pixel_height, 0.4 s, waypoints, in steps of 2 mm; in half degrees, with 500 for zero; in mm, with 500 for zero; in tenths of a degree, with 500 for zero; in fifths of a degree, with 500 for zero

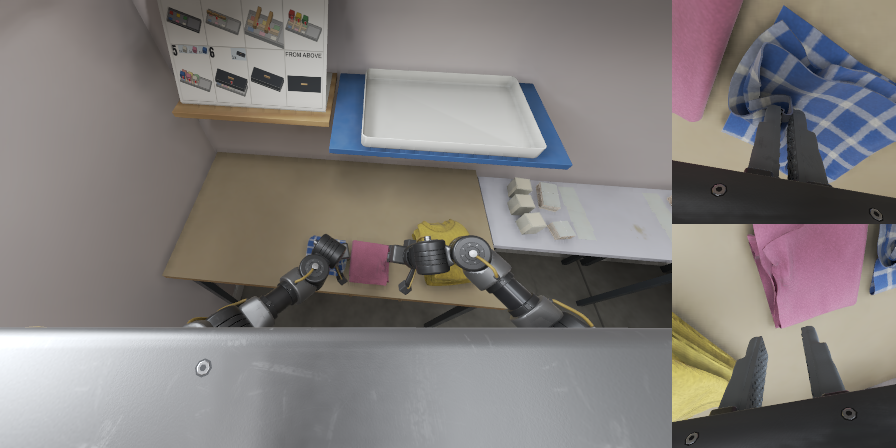R 187 730 306, -13 91 38, -98 -19 10, 30. L -11 828 351, 4 94 34, -98 9 -16, 8. Base. Head 0 60. Camera 1620, 0 87 50, 100 0 0

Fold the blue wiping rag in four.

R396256445501499500500 L333251405500485495498 B500500500 E500499
